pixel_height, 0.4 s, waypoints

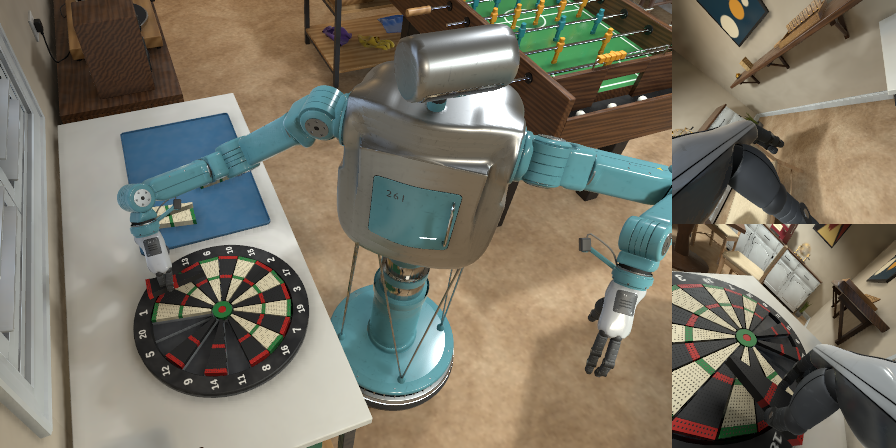R -383 1065 758, 0 100 1, 36 1 -93, 17, tips 15 24 125, 16 68 126, 6 44 64. L 514 878 497, 0 100 0, 31 0 95, 96, tips 15 12 123, 21 -106 124, 4 -106 125. Base. Camera 1149, 2 74 67, 100 -3 0

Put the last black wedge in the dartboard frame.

R171313070499500500485t501511498i501490498m500500500 L592341271500500500500
